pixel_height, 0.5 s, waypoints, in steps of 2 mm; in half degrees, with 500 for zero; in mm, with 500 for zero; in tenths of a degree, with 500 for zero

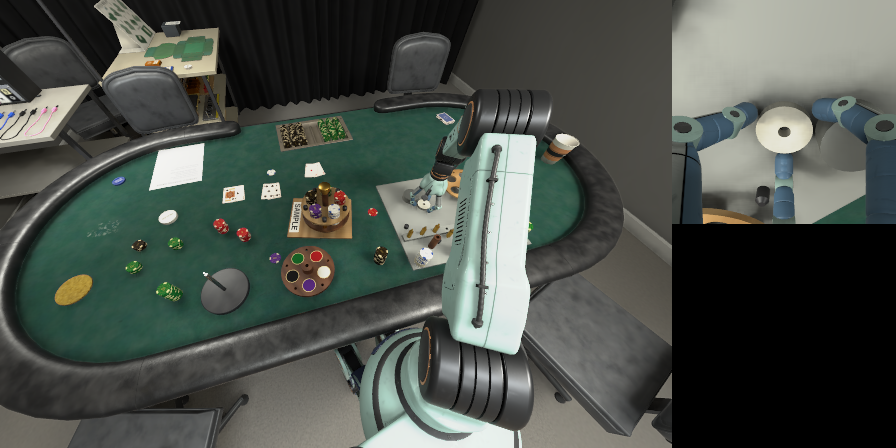R 353 693 573, 0 100 0, -40 0 91, 55, tips 0 -34 147, 33 16 146, -30 17 147. Base. Camera 1477, 0 83 56, 100 0 0

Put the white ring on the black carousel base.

R423202392500501499490t500505500i495500500m505497500 B500500500
